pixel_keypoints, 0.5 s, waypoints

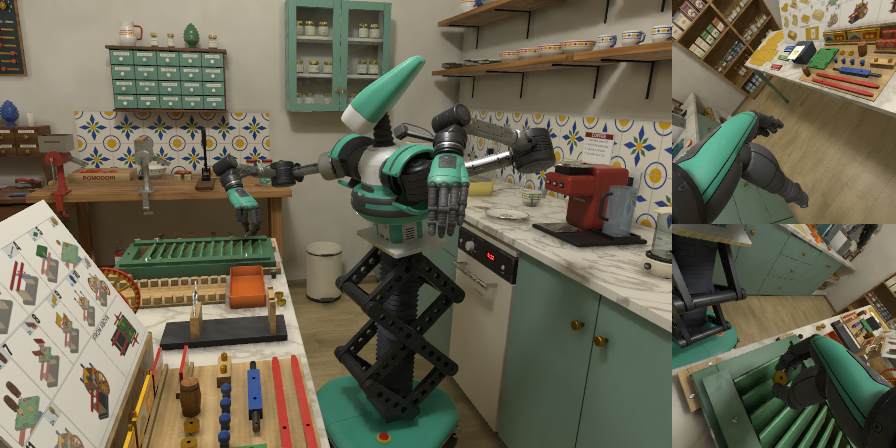R -276 19 1532, -1 97 25, 70 19 -69, 15, tips 15 33 124, 24 63 125, 6 62 125, -10 42 56, -22 42 51. L 198 -3 954, -3 97 25, 20 -24 95, 96, tips 15 12 123, 21 -106 124, 4 -106 125, -13 -107 122, -28 -104 102. Base. Camera 1366, 2 -97 -25

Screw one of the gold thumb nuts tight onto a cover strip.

R406447541406500537410501544t500513496i499494498m500493497r500502499l501499501 L603406498598486500598507500 B500500500
